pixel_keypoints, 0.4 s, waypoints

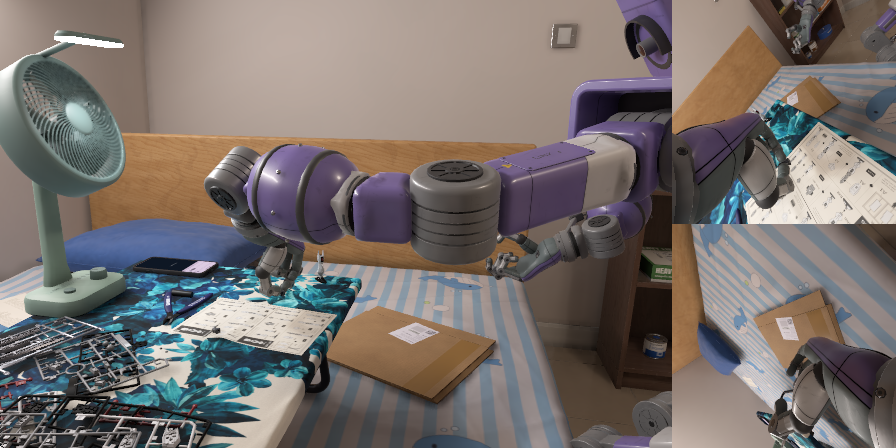R 325 54 1131, -95 -29 9, -23 87 43, 23, tips 17 21 107, 17 73 108, 6 43 74, -10 40 66. L -91 112 839, -15 95 29, -50 18 -84, 0, tips 18 -36 106, 19 -54 108, 6 -45 65, -10 -42 58. Camera 563, 1 -97 -24

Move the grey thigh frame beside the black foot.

R706561500654522499646551501t500500500i500500500m500500500r500500500 L491504516453593529459587530t500496499i501503498m500500500r500501501
